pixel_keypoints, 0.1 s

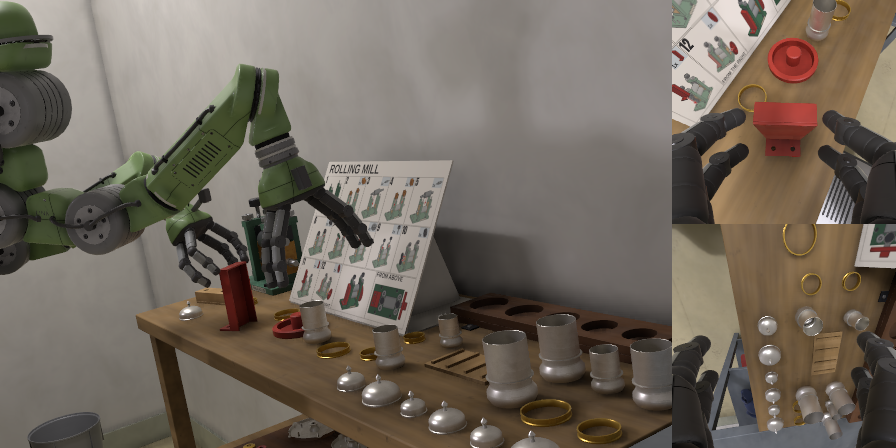R -24 50 1246, 37 92 10, 81 -37 46, 126, tips 18 -74 147, 18 74 147, -18 74 147, -18 -74 147. L -215 85 1652, 64 73 -22, -54 23 -81, 68, tips 19 42 147, 18 -42 147, -18 -42 147, -18 42 147. Base. Camera 430, -17 -97 -16

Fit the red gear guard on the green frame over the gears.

R452435500i500500500m500500500r500500500 L351505501375581503402564500t500497500i500503500m500503500r500497500 B500500500
